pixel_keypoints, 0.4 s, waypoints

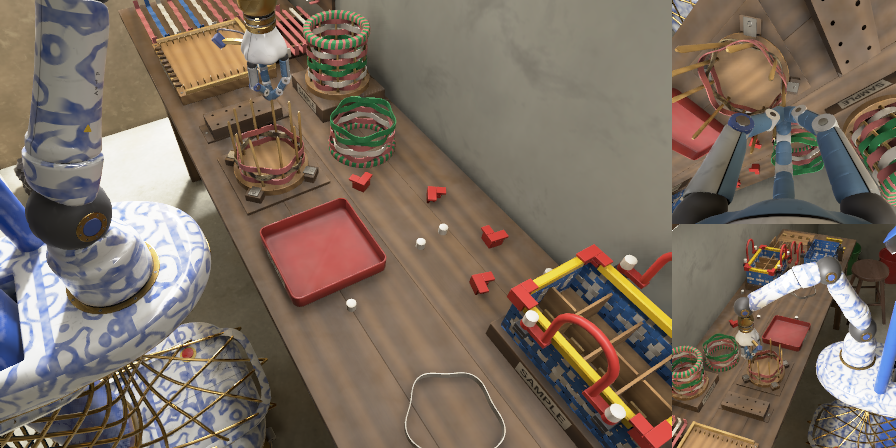R -141 -281 999, 1 63 78, 61 -62 49, 0, tips 0 -5 146, 4 2 145, -5 2 145. Base. Camera 757, -1 -63 -77

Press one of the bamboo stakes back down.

R427223497431305497437298497t500505498i494497497m506497497 B500500500
